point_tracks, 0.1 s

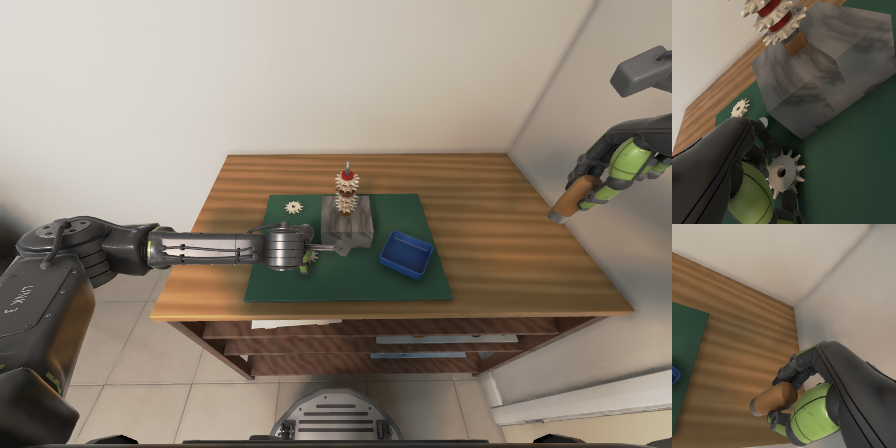R 358 -45 358, -1 66 75, 40 -69 60, 19, tips 14 29 124, 24 65 126, 6 60 124, -10 43 56, -22 42 51. L -74 86 644, 0 64 77, 0 77 -64, 25, tips 16 -20 107, 17 -74 107, 6 -45 63, -10 -43 56, -22 -42 51. Base. Head 0 49. Camera 1350, 0 -66 -75
0: (668.6, 108.3, 0.268)
1: (586.4, 200.6, 0.347)
2: (581.0, 183.9, 0.370)
3: (0.014, 0.029, 0.124)
4: (0.024, 0.065, 0.126)
5: (0.006, 0.060, 0.124)
6: (-0.010, 0.043, 0.056)
7: (-0.022, 0.042, 0.051)
10: (301.6, 227.2, 0.552)
11: (305.7, 263.8, 0.630)
12: (307.0, 249.0, 0.658)
13: (0.016, -0.020, 0.107)
14: (0.017, -0.074, 0.107)
15: (0.006, -0.045, 0.063)
16: (-0.010, -0.043, 0.056)
17: (-0.022, -0.042, 0.051)
base: (0.000, 0.000, 0.000)
head: (-0.002, 0.849)

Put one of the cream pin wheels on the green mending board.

0: (668.9, 108.0, 0.268)
1: (585.5, 197.1, 0.351)
2: (582.2, 186.8, 0.366)
3: (0.018, 0.051, 0.117)
4: (0.021, 0.048, 0.120)
5: (0.005, 0.054, 0.121)
7: (-0.022, 0.042, 0.050)
10: (301.7, 226.6, 0.551)
11: (305.8, 264.0, 0.628)
12: (307.2, 247.9, 0.659)
13: (0.015, -0.015, 0.109)
14: (0.016, -0.078, 0.110)
15: (0.006, -0.044, 0.070)
16: (-0.010, -0.041, 0.062)
17: (-0.021, -0.039, 0.056)
head: (0.000, 0.847)
